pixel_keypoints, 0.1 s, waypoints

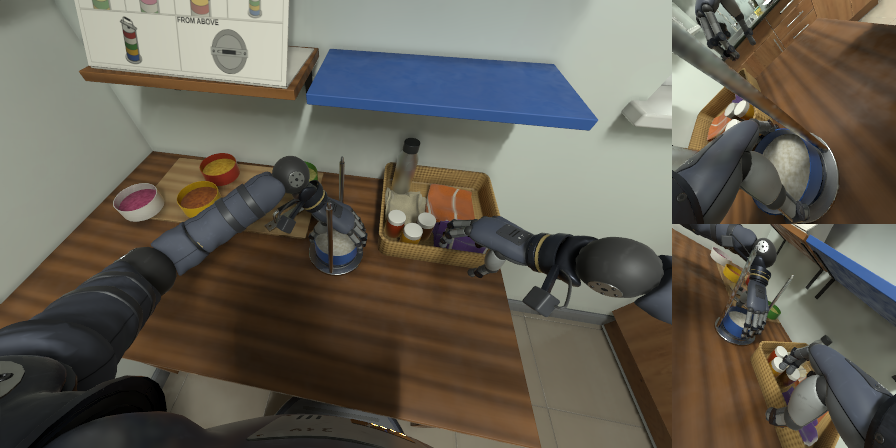R 247 63 520, -14 44 89, -54 -78 30, 59, tips 15 10 125, 24 84 126, 7 84 126, -10 40 66, -21 39 60. L 1 49 658, -5 59 81, -98 -19 8, 96, tips 16 13 121, 21 -107 122, 4 -107 125, -13 -104 122, -28 -107 100. Base. Head 8 52. Camera 597, 0 -62 -79

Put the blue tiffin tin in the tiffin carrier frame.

R664508500636571500609522500t500500500i500500500m500500500r500500500l500501498 L502486507478523506520535507t496486503i500507502m501517501r501508502l500500500 B500500500 E501500
